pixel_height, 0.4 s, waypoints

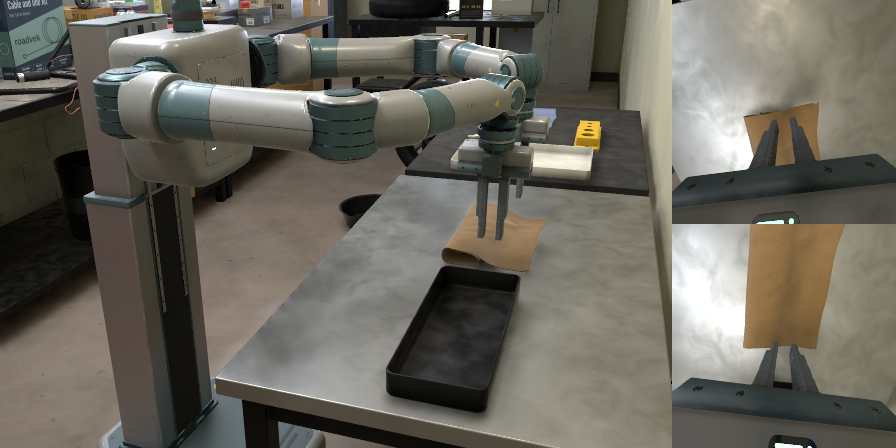R 280 514 1228, 0 100 0, 93 0 -38, 22. L 372 515 1456, -1 100 1, 93 1 -37, 22. Base. Camera 584, -1 37 93, 100 2 0

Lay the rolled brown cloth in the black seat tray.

R481229069501500503500 L503189069500500503500 B500500500
